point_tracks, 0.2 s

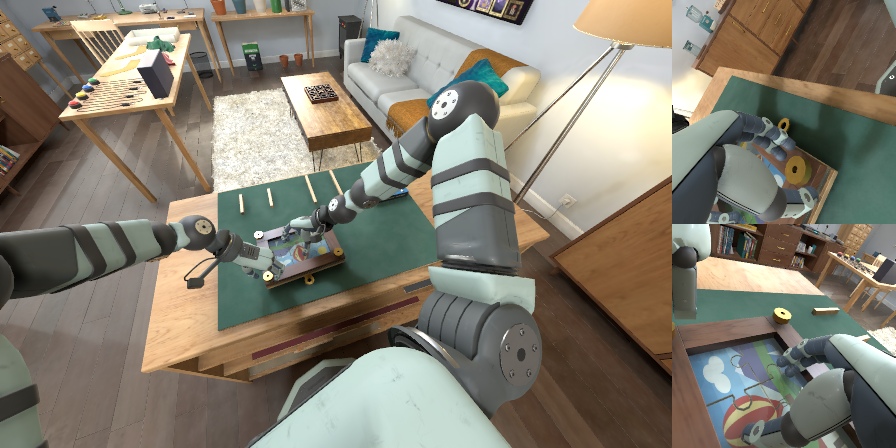R -118 63 651, -29 81 51, -79 -50 35, 60, tips 13 3 104, 20 76 105, 5 76 106, -8 34 55. L -178 132 574, 1 60 80, -100 2 0, 39, tips 13 -13 104, 20 -65 105, 5 -65 105, -8 -34 55. Base. Head -34 52. Camera 600, 0 -61 -79
0: (303.4, 209.8, 0.590)
1: (304.8, 252.1, 0.637)
2: (284.6, 237.3, 0.665)
3: (0.013, 0.003, 0.104)
4: (0.020, 0.076, 0.105)
5: (0.005, 0.076, 0.106)
6: (-0.008, 0.034, 0.055)
10: (251.0, 250.8, 0.479)
11: (253.8, 274.6, 0.574)
12: (277.0, 274.2, 0.574)
13: (0.013, -0.013, 0.104)
14: (0.020, -0.065, 0.105)
15: (0.005, -0.065, 0.105)
16: (-0.008, -0.034, 0.055)
base: (0.000, 0.000, 0.000)
head: (-0.588, 0.911)

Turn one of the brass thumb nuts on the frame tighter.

0: (304.3, 212.4, 0.597)
1: (306.2, 254.2, 0.642)
2: (287.1, 240.6, 0.671)
5: (0.002, 0.069, 0.107)
6: (-0.009, 0.034, 0.055)
10: (246.8, 242.9, 0.458)
11: (250.5, 269.0, 0.554)
12: (274.4, 268.6, 0.554)
16: (-0.008, -0.034, 0.054)
